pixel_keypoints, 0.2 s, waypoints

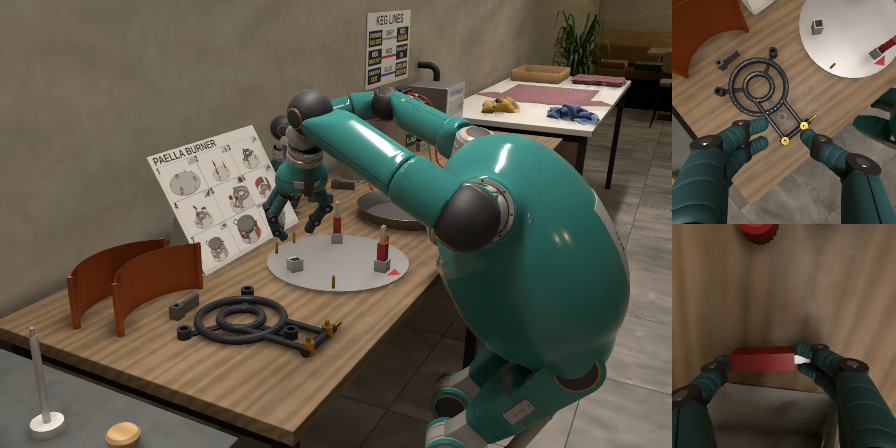R -156 -51 1956, -3 94 35, 95 13 -27, 71, tips 0 -67 145, 12 18 147, -12 23 147. L -72 6 1182, -14 76 63, 94 -11 33, 34, tips 0 26 146, 12 -25 146, -12 -25 147. Base. Camera 650, 1 -94 -34

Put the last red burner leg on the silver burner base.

R446414500434471499458476501t500503501i500496499m500494500 L466422500474501501442506499t500500500i500500500m500500500
